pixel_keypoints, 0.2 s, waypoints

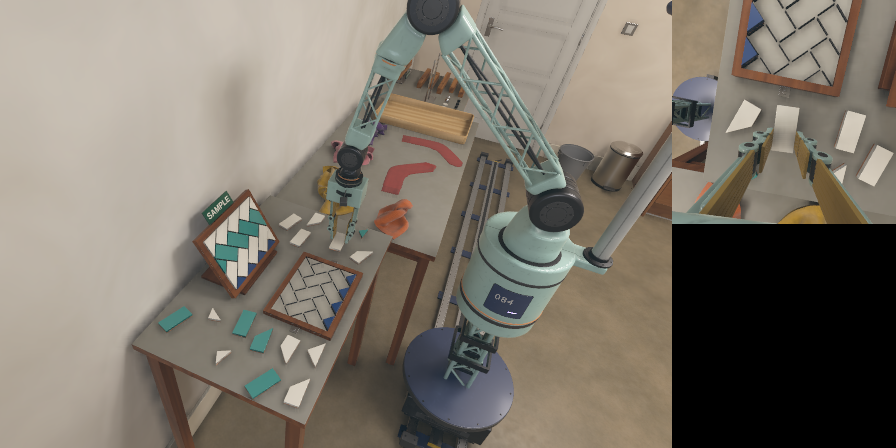R 17 36 1540, -10 76 65, -94 -28 18, 41. Base. Camera 1084, 10 -76 -65

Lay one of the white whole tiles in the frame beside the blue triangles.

R504484461508526465494522460 B500500500
